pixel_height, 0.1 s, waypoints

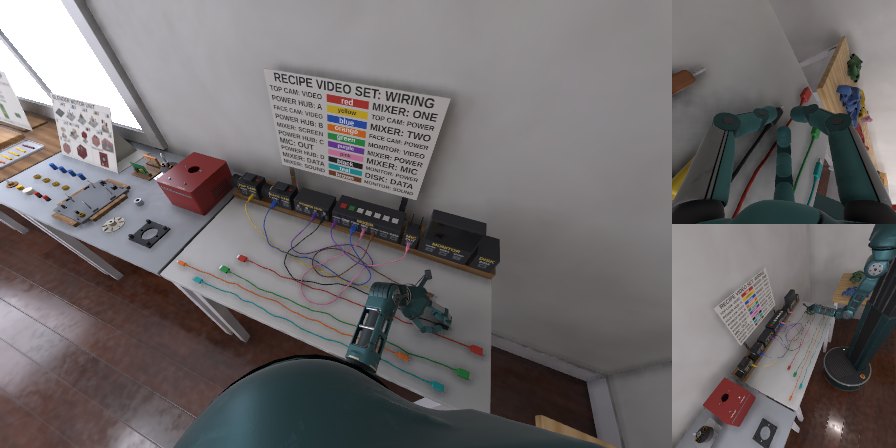R 314 762 261, 79 52 -34, -10 -43 -90, 20, tips 0 -19 153, 16 9 152, -16 9 152. Base. Head -18 50. Camera 794, 0 76 65, 100 0 0

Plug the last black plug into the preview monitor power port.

R442323023500498501499i500500500m500500500 B500500500 E501500
